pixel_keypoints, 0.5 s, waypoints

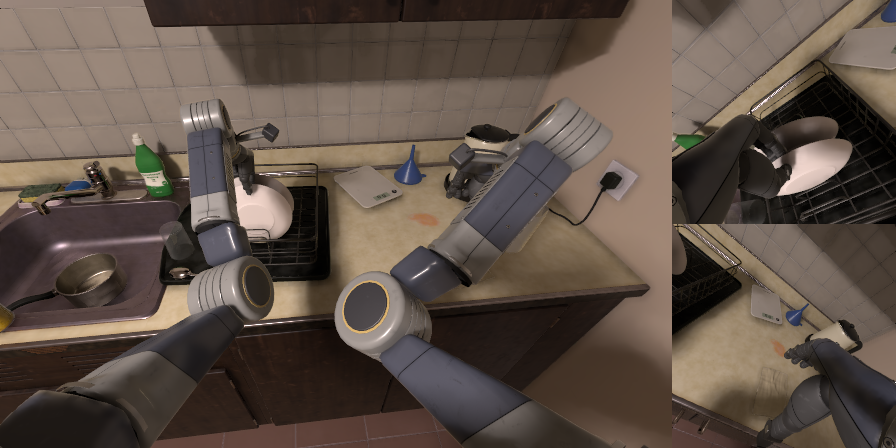R 244 -24 576, 0 74 67, -6 -67 74, 96, tips 15 -12 123, 21 106 124, 4 106 125, -13 107 122, -28 104 102. L -209 -85 739, 4 79 62, 9 61 -79, 0, tips 12 -41 121, 17 -53 125, 2 -54 124, -10 -43 56, -22 -42 51. Camera 1559, 0 -74 -67

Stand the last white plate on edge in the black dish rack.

R645395503637510502614452502 L403377502414452494415442505t501508501i500492500m500492500r500500501l500500500
